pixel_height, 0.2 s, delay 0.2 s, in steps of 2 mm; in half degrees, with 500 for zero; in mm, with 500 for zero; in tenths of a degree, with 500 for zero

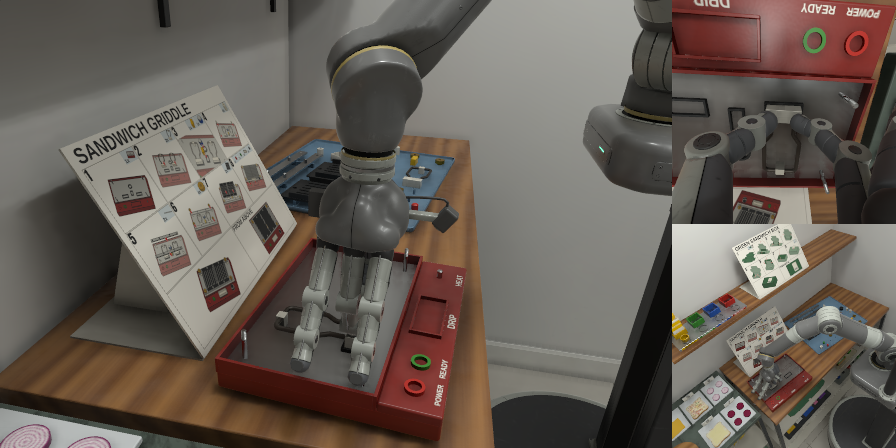R 38 366 532, -1 100 -3, -28 -3 -96, 13, tips 0 -19 176, 30 120 161, 0 17 178, -30 122 159. Base. Camera 1301, 1 42 91, 100 -3 0

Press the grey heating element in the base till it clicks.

R356327457500500500497t500502499i500505496m500498499r500502498 B500500500
